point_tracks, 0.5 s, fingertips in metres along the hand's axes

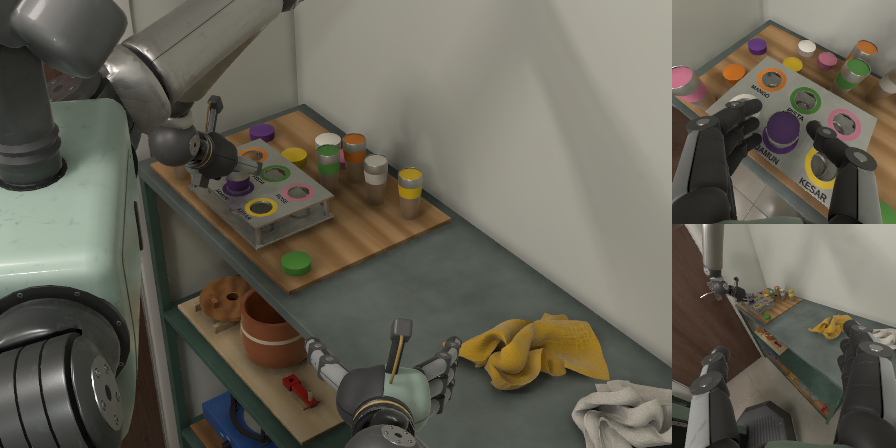R 50 143 1185, 4 -30 95, 99 13 0, 126, tips 0 -75 145, 23 74 147, 0 74 147, -23 74 147. L -172 -100 1895, 32 11 94, 92 20 -33, 54, tips 0 35 145, 23 -33 146, 0 -36 147, -23 -34 146. Base. Camera 1122, -2 -81 -58
0: (382.0, 408.4, 1.071)
1: (314.2, 347.8, 1.185)
2: (449.2, 365.2, 1.185)
3 thumb: (0.000, -0.075, 0.145)
4 index: (0.023, 0.074, 0.147)
5 middle: (0.000, 0.074, 0.147)
6 ring: (-0.023, 0.074, 0.147)
10: (205.0, 153.1, 1.782)
11: (254.3, 168.8, 1.883)
12: (215.7, 160.8, 1.908)
13 thumb: (0.000, 0.035, 0.145)
14 index: (0.023, -0.033, 0.146)
15 middle: (0.000, -0.036, 0.147)
16 ring: (-0.023, -0.034, 0.146)
base: (0.000, 0.000, 0.000)

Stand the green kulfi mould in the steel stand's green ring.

0: (381.7, 408.3, 1.071)
1: (313.9, 347.7, 1.185)
2: (448.9, 365.0, 1.185)
10: (205.2, 141.7, 1.771)
11: (255.5, 158.3, 1.872)
12: (215.2, 150.1, 1.897)
13 thumb: (0.000, 0.038, 0.145)
14 index: (0.023, -0.037, 0.146)
15 middle: (0.000, -0.037, 0.147)
16 ring: (-0.023, -0.037, 0.146)
